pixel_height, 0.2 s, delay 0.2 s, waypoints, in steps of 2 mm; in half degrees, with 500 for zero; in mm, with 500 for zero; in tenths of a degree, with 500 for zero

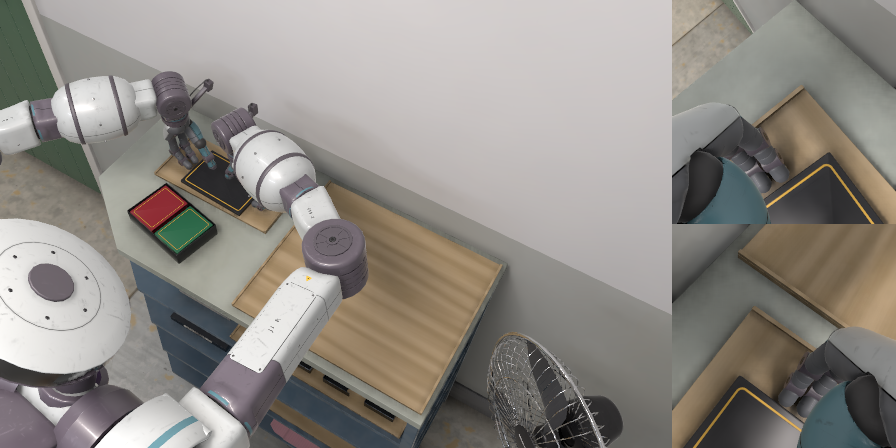R -192 1357 1077, -44 85 29, 76 53 -39, 75, tips 22 10 153, 30 105 155, 6 106 154. L -317 1356 1160, 43 85 -30, 66 -52 -54, 76, tips 21 -10 153, 30 -106 155, 6 -107 155. Base. Camera 2267, 2 81 58, 100 -3 0

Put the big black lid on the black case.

R242183457500501500501i500502500m500500500 L201160458500500500501t500500500i500500500m500499500 B500500500
